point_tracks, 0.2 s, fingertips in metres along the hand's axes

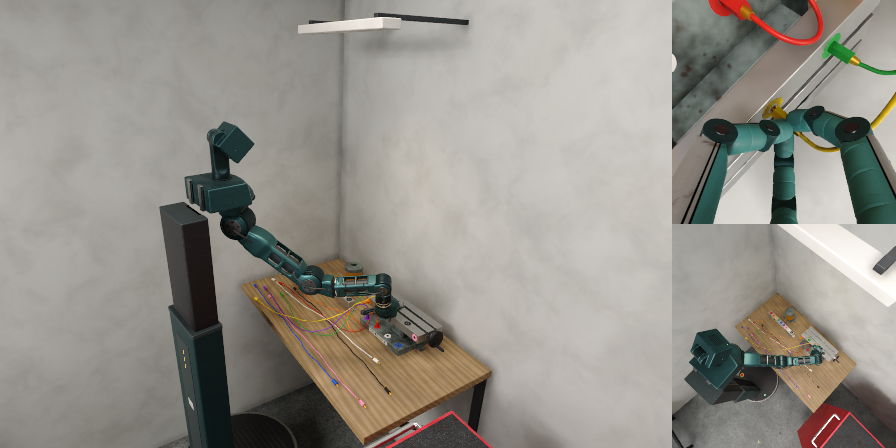R 236 351 1730, 37 27 89, 28 -94 17, 0, tips 0 0 145, 10 6 150, -9 5 150. Base. Camera 1940, 2 -93 -37
0: (384.7, 305.6, 1.624)
1: (392.0, 310.9, 1.728)
2: (393.3, 306.1, 1.732)
3 thumb: (0.000, 0.000, 0.145)
4 index: (0.010, 0.006, 0.150)
5 middle: (-0.009, 0.005, 0.150)
base: (0.000, 0.000, 0.000)

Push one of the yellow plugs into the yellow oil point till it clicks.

0: (384.7, 305.8, 1.624)
1: (391.1, 314.1, 1.726)
2: (394.0, 303.4, 1.734)
3 thumb: (0.000, -0.021, 0.153)
4 index: (0.020, 0.012, 0.152)
5 middle: (-0.019, 0.011, 0.152)
